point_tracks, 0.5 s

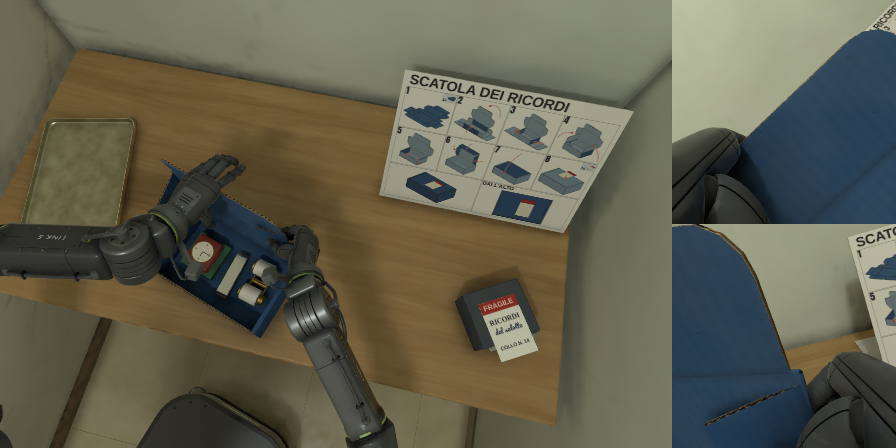R -109 18 855, -68 -22 69, 56 -77 30, 2, tips 10 24 104, 17 38 104, 3 39 105, -10 41 101, -23 41 92. L -192 -50 804, 25 -8 96, -46 87 19, 81, tips 13 20 99, 17 -97 101, 3 -98 100, -11 -99 97, -23 -93 82. Base. Camera 1769, -1 -33 -94
0: (318.6, 249.9, 0.771)
1: (272.5, 237.3, 0.851)
2: (279.5, 228.1, 0.858)
3: (0.010, 0.024, 0.104)
4: (0.017, 0.038, 0.104)
5: (0.003, 0.039, 0.105)
6: (-0.010, 0.041, 0.101)
7: (-0.023, 0.041, 0.092)
10: (186.6, 196.3, 0.688)
11: (213.5, 219.5, 0.814)
12: (237.3, 168.9, 0.794)
13: (0.013, 0.020, 0.099)
14: (0.017, -0.097, 0.101)
15: (0.003, -0.098, 0.100)
16: (-0.011, -0.099, 0.097)
17: (-0.023, -0.093, 0.082)
base: (0.000, 0.000, 0.000)

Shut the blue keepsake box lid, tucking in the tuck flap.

0: (319.0, 249.4, 0.770)
1: (273.1, 236.5, 0.851)
2: (279.6, 228.1, 0.857)
3: (0.020, 0.059, 0.087)
4: (0.016, 0.026, 0.098)
5: (0.005, 0.023, 0.093)
6: (-0.010, 0.041, 0.100)
7: (-0.023, 0.037, 0.091)
10: (181.0, 210.6, 0.695)
11: (211.5, 227.2, 0.822)
12: (232.5, 177.0, 0.796)
13: (0.012, 0.020, 0.099)
14: (0.018, -0.100, 0.099)
17: (-0.024, -0.096, 0.079)
